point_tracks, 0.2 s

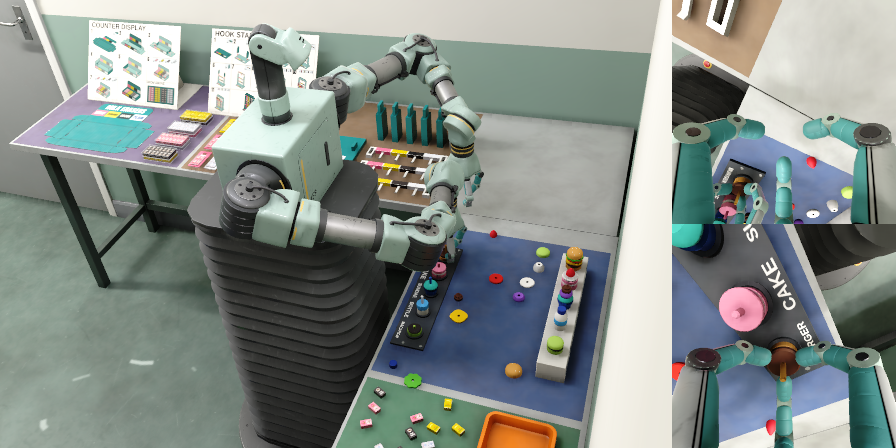R 285 74 1846, 11 77 62, -13 -61 78, 30, tips 0 -24 133, 20 11 133, -19 11 133. L 346 -72 1946, 12 77 62, 79 -45 42, 46, tips 0 31 133, 27 -15 132, -27 -15 133. Base. Camera 1262, -11 -77 -62
0: (444.2, 215.3, 1.771)
1: (447.6, 257.8, 1.826)
2: (442.6, 245.4, 1.865)
3: (0.000, -0.024, 0.133)
4: (0.020, 0.011, 0.133)
5: (-0.019, 0.011, 0.133)
10: (461.5, 160.3, 1.872)
11: (470.4, 191.5, 1.960)
12: (453.2, 202.1, 1.932)
13: (0.000, 0.031, 0.133)
14: (0.027, -0.015, 0.132)
15: (-0.027, -0.015, 0.133)
base: (0.000, 0.000, 0.000)

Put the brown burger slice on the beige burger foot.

0: (444.2, 215.4, 1.771)
1: (446.9, 256.0, 1.832)
2: (443.4, 247.2, 1.860)
3: (0.000, -0.017, 0.129)
4: (0.010, 0.006, 0.128)
5: (-0.009, 0.005, 0.128)
10: (461.6, 160.4, 1.872)
11: (470.4, 191.5, 1.960)
12: (453.2, 202.2, 1.932)
